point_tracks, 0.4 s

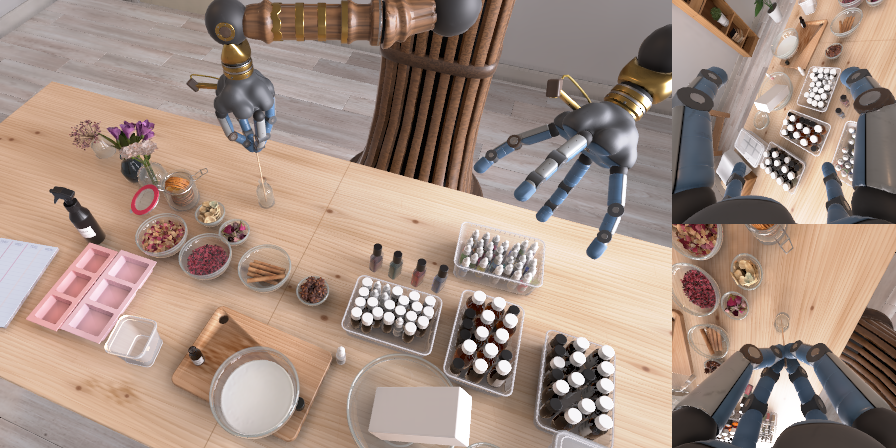R -186 -184 1052, 4 65 76, 82 -45 35, 0, tips 0 -8 179, 10 0 179, -1 10 179, -8 0 179. L 321 -32 740, -60 77 24, -62 -63 47, 195, tips 0 110 179, 110 0 179, 0 -110 179, -110 0 179. Camera 921, -1 -60 -80
0: (243.8, 97.3, 0.961)
1: (249.8, 144.1, 1.049)
2: (257.6, 140.7, 1.056)
3: (0.000, -0.008, 0.179)
4: (0.010, 0.000, 0.179)
5: (-0.001, 0.010, 0.179)
6: (-0.008, 0.000, 0.179)
10: (589.4, 142.4, 0.712)
11: (483.3, 164.6, 0.791)
12: (594.3, 246.6, 0.690)
13: (0.000, 0.110, 0.179)
14: (0.110, 0.000, 0.179)
15: (0.000, -0.110, 0.179)
16: (-0.110, 0.000, 0.179)

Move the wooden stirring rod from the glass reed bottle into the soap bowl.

0: (237.7, 68.6, 0.910)
1: (244.5, 120.4, 0.998)
2: (252.7, 116.9, 1.004)
3: (0.000, -0.002, 0.176)
4: (0.000, 0.000, 0.173)
5: (0.000, -0.001, 0.173)
6: (0.001, 0.000, 0.173)
10: (589.4, 142.3, 0.712)
11: (483.3, 164.6, 0.791)
12: (594.3, 246.5, 0.690)
